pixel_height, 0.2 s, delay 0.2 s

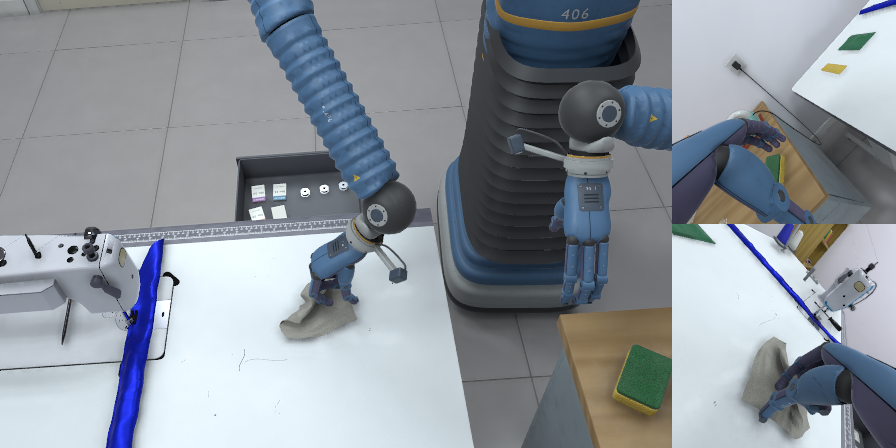R -47 1018 668, 4 100 -2, -99 4 -11, 16, tips 16 18 145, 15 63 142, 6 36 79, -9 32 70. L 303 840 610, 0 100 0, 3 0 100, 116, tips 15 27 139, 23 -111 142, 6 -111 142, -11 -111 137. Camera 1148, -4 77 64, 100 5 0

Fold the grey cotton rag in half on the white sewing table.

R340299124500500500498t499501500i500500500m500499501r500500500 L561259307500500500500
